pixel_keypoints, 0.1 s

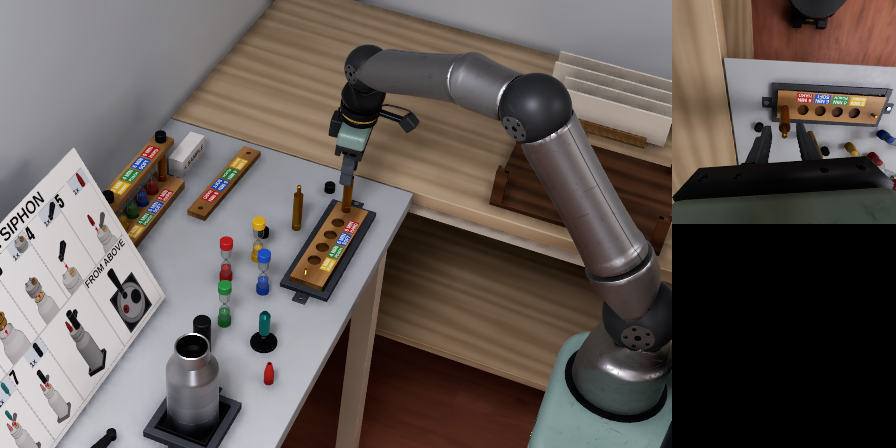R 23 -94 1977, -13 72 69, -24 65 -72, 34. Camera 1354, 8 -74 -67

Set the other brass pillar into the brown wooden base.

R523331491508393492512424493
